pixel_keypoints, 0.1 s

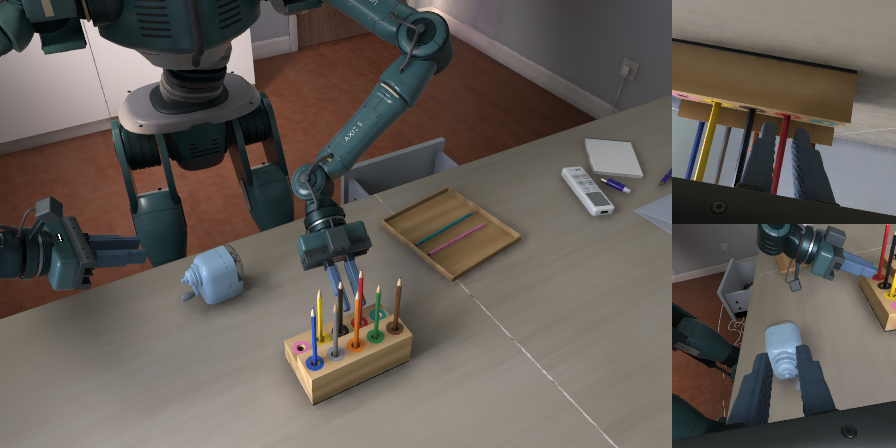R -300 39 862, 76 0 65, 54 56 -63, 22. L 26 123 919, 31 91 -29, 94 -24 26, 15. Base. Camera 762, 0 -76 -65

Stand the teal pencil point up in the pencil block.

R212541500 L492493505524591509504599507 B500500500
